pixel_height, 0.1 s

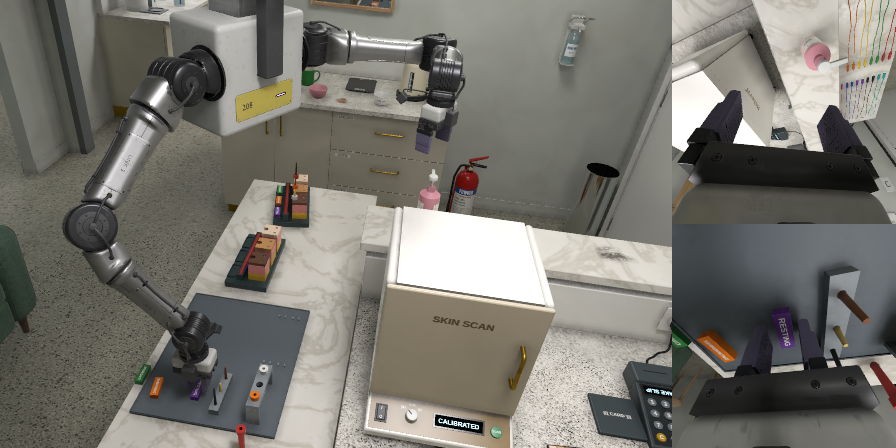R -272 1093 883, 0 100 0, 99 0 -15, 35. L 291 575 1260, 0 100 0, 62 0 79, 94. Base. Camera 1134, 4 56 83, 100 -7 0

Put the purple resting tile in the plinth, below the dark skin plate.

R197383029 L432140560 B500500500
